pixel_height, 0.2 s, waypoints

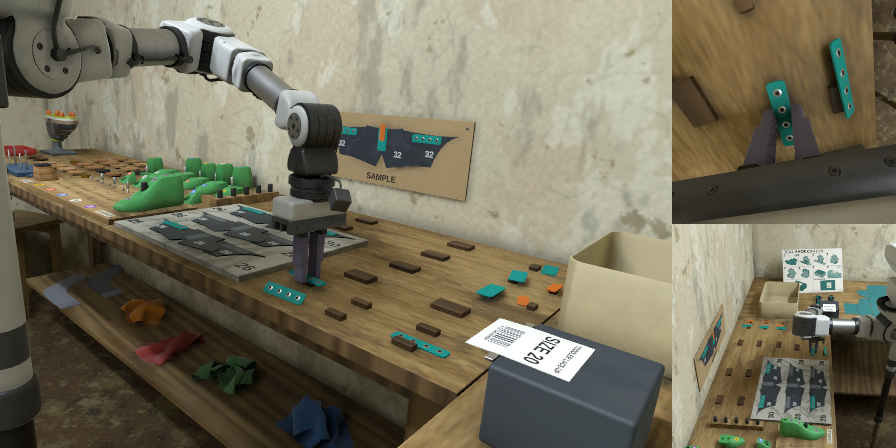R -29 261 718, 0 100 0, -72 0 -69, 17. Base. Camera 280, 1 24 97, 100 -6 0

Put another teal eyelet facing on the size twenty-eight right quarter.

R306254045500500500492
